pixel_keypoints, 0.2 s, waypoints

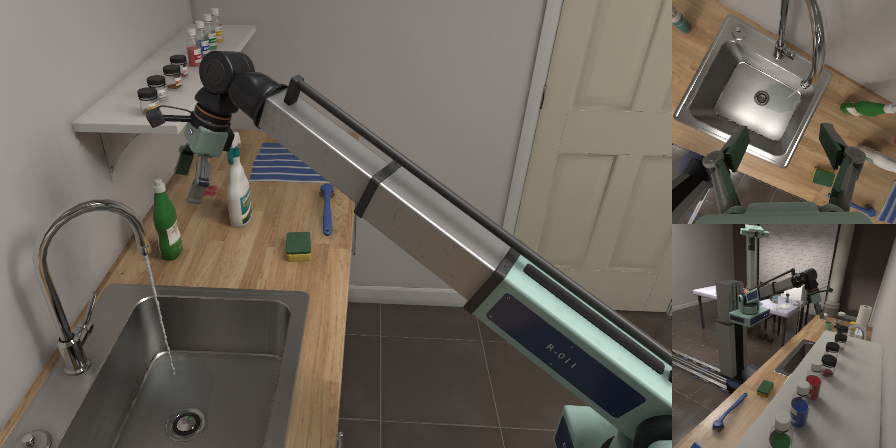R -275 -71 1015, -41 80 44, -42 -59 69, 86. Base. Camera 1785, 0 -84 -55

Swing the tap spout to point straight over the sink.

R334362515324465524309427504 B500500500
